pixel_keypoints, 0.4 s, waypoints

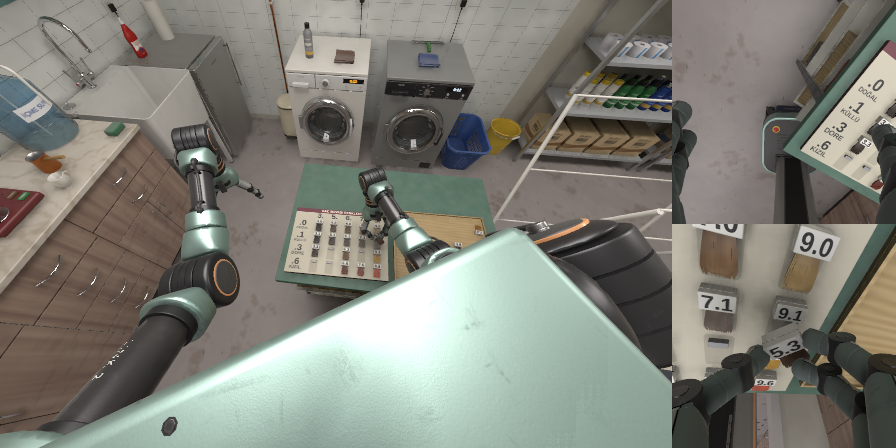R 155 42 846, 17 77 62, 97 -24 2, 19, tips 0 -19 145, 12 21 147, -12 13 145. L -313 -66 704, 0 50 87, 91 -35 20, 126, tips 0 75 145, 12 -74 147, -12 -74 147. Base. Head -24 60. Camera 829, 0 -50 -87

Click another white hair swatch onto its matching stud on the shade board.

R505488494500526495506528487t500503499i500494498m500501501 L383428500 B500500500
